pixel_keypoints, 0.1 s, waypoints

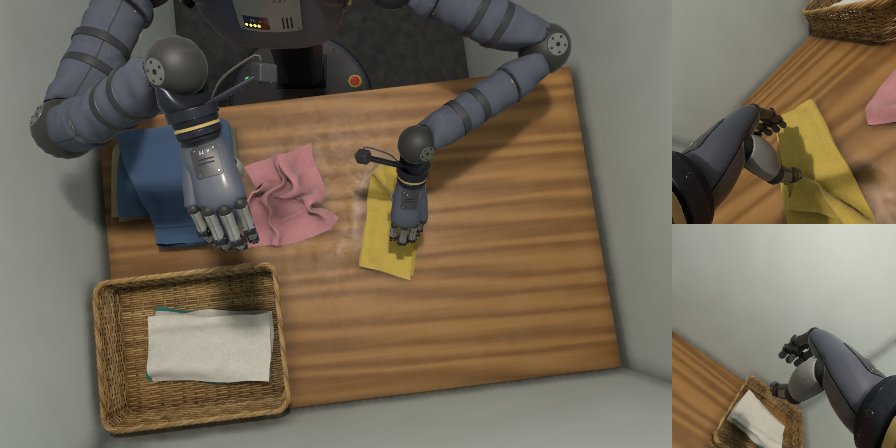R -127 -3 690, 13 56 82, 24 78 -57, 40, tips 15 19 124, 21 74 126, 4 74 126, -12 75 122, -27 76 109. L 134 -13 1095, 0 18 98, 4 -98 18, 70, tips 15 -4 124, 21 -89 125, 4 -89 125, -13 -90 122, -27 -90 109. Base. Camera 1169, 0 -10 -100

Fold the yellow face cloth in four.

R382414500407470502413523498t500499500i500500500m500500500l501500500 L564493516557477515557540513t500500500i500500500m500500500r500499500l500499500 B500500500
